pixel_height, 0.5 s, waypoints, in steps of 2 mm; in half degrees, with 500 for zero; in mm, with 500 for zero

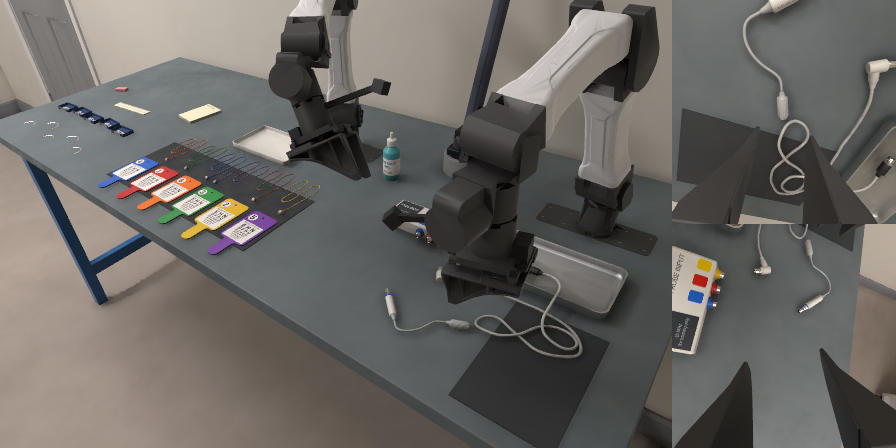R 12 425 722, 30 79 -53, -28 -46 -84, 60. L 141 504 514, 7 100 -1, 52 -3 85, 42. Camera 1387, -4 59 80, 100 7 0

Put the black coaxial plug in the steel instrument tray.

R360171481500500500500 L460276450498506508500
